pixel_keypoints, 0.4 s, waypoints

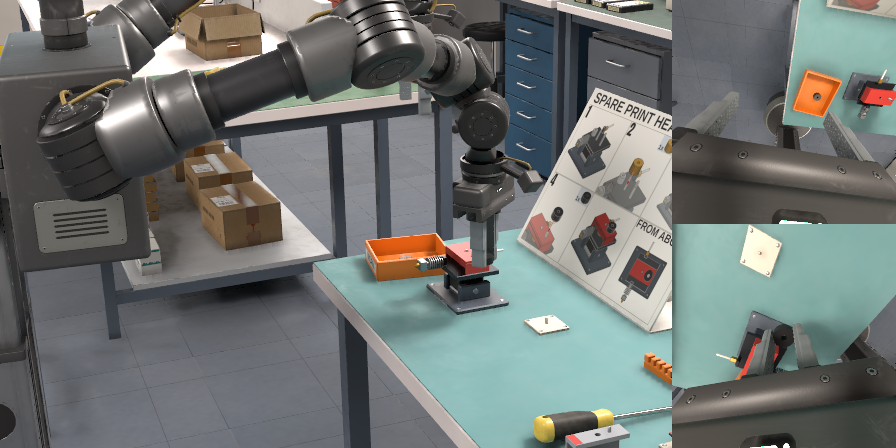R 221 47 1671, 5 94 34, -55 30 -78, 24. L 137 -215 1945, 5 94 33, 21 32 -92, 110. Camera 712, -5 -94 -33

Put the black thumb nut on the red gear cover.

R635404531637512526634518535 L576212501588327501567303501
